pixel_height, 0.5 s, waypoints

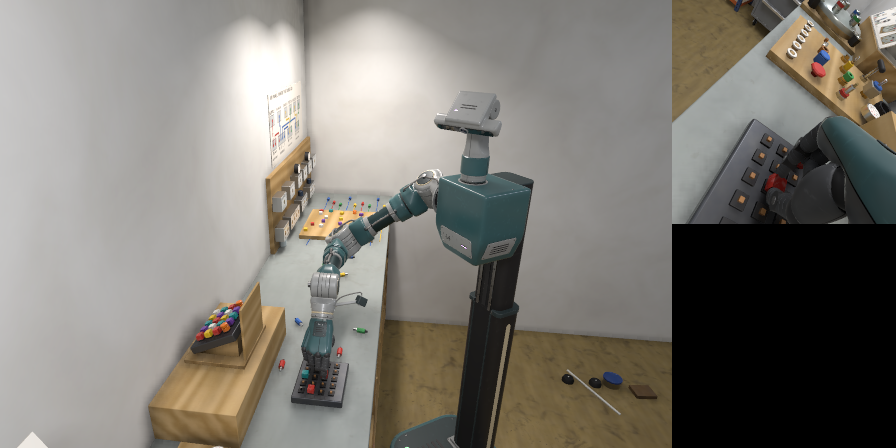R -33 814 948, 0 100 0, -15 0 -99, 4, tips 16 34 124, 16 61 125, 7 45 62, -10 43 56, -22 42 51. Base. Camera 866, 0 39 92, 100 0 0

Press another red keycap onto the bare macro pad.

R324373041500500500496t501516494i503484494m500500500r500500500l500500500 B500500500
